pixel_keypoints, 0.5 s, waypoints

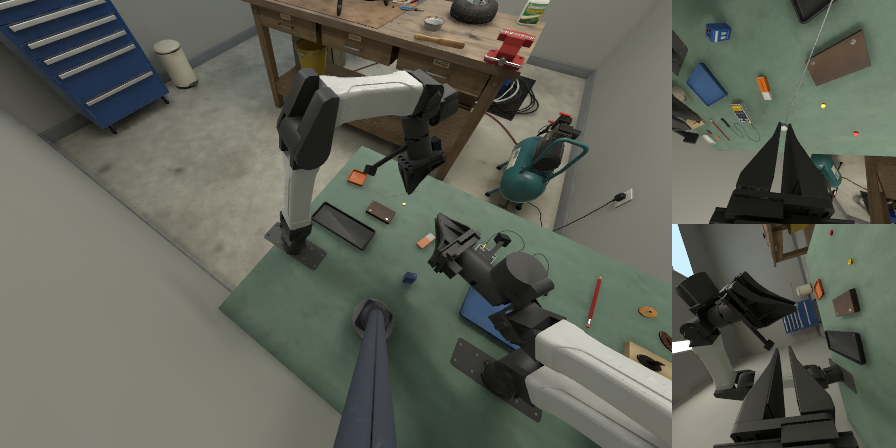R 249 -12 530, -55 -67 50, 1 59 81, 13. L 200 -94 616, 37 69 62, -16 -61 77, 9. Camera 628, 0 -49 -87

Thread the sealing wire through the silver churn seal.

R662570448616503455611515457 L546398496553452499553458513
